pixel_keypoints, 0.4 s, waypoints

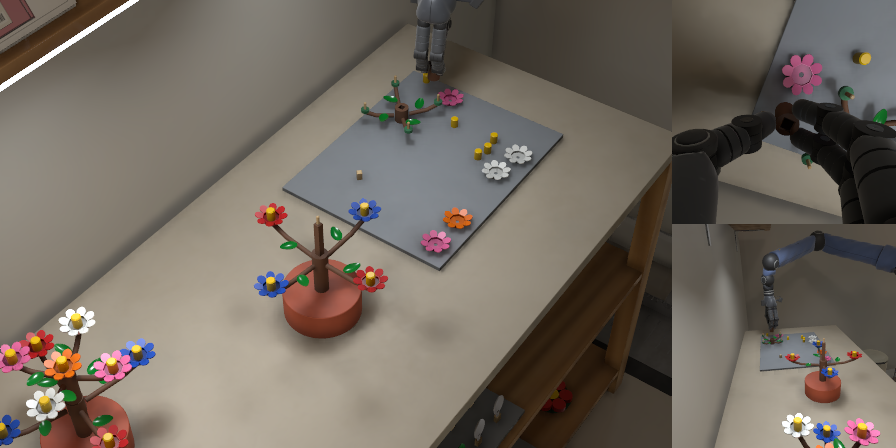R 189 -316 2146, 2 73 69, -30 66 -69, 13, tips 0 -19 176, 15 17 178, -15 17 178. Base. Camera 1390, -3 -70 -71

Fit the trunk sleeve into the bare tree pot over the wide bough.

R601150431600230432597240435t500505498i500497499m500497499 B500500500
